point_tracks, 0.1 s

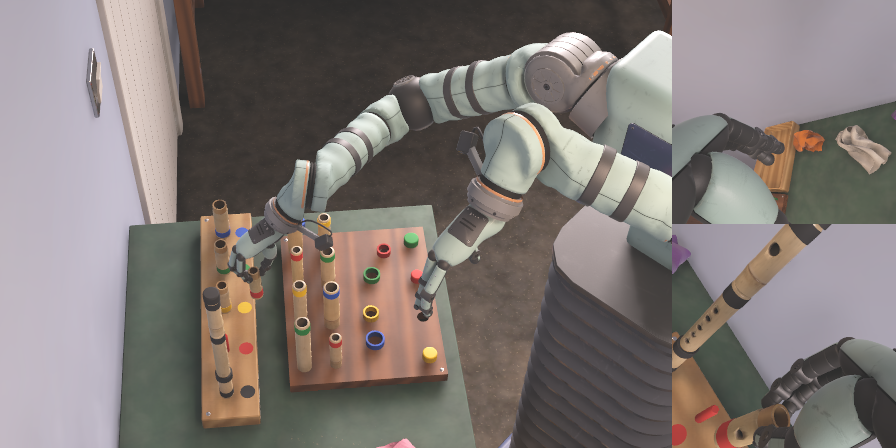R -137 81 1840, -5 62 78, -94 23 -25, 11, tips 13 27 104, 21 50 105, 6 52 106. L 137 69 1336, 1 64 77, 69 -56 46, 81, tips 13 10 103, 18 -89 104, 3 -90 105. Base. Camera 1668, -1 -64 -77
0: (252.8, 227.0, 1.746)
1: (262.2, 269.4, 1.844)
2: (244.1, 273.9, 1.836)
3: (0.013, 0.027, 0.104)
4: (0.021, 0.050, 0.105)
5: (0.006, 0.052, 0.106)
10: (455.6, 215.8, 1.244)
11: (474.2, 255.9, 1.359)
12: (421.1, 304.5, 1.313)
13: (0.013, 0.010, 0.103)
14: (0.018, -0.089, 0.104)
15: (0.003, -0.090, 0.105)
base: (0.000, 0.000, 0.000)

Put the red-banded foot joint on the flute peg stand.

0: (224.7, 242.6, 1.751)
1: (231.1, 285.2, 1.847)
2: (220.4, 289.7, 1.840)
3: (0.014, 0.041, 0.100)
4: (0.019, 0.044, 0.103)
5: (0.005, 0.043, 0.102)
10: (455.6, 215.6, 1.244)
11: (474.1, 255.8, 1.359)
12: (421.0, 304.3, 1.313)
